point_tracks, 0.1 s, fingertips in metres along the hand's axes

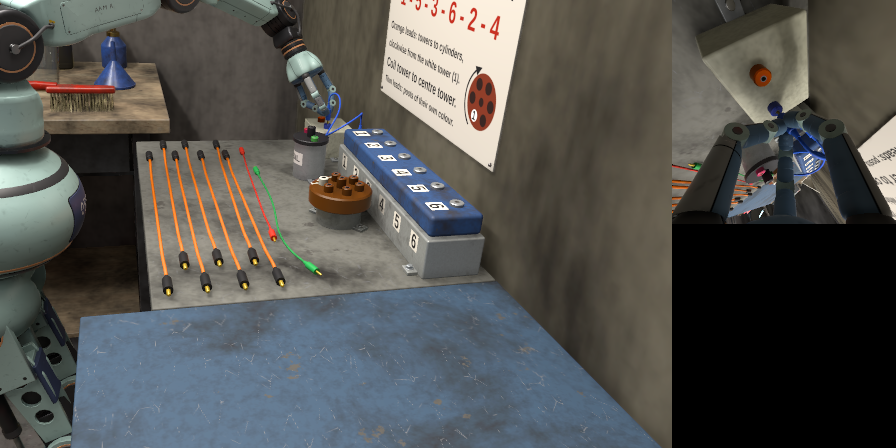R -28 -279 1631, 45 89 8, 72 -31 -62, 3, tips 0 -5 143, 12 1 145, -9 8 146. Base. Camera 552, 8 -90 -42
0: (301.4, 65.4, 1.621)
1: (320.4, 111.5, 1.638)
2: (327.1, 107.6, 1.624)
3 thumb: (0.000, -0.005, 0.143)
4 index: (0.012, 0.001, 0.145)
5 middle: (-0.009, 0.008, 0.146)
base: (0.000, 0.000, 0.000)

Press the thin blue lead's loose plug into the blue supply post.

0: (301.8, 67.4, 1.622)
1: (321.1, 113.3, 1.638)
2: (326.9, 110.0, 1.626)
3 thumb: (0.000, -0.003, 0.142)
4 index: (-0.002, -0.002, 0.139)
5 middle: (0.003, -0.001, 0.139)
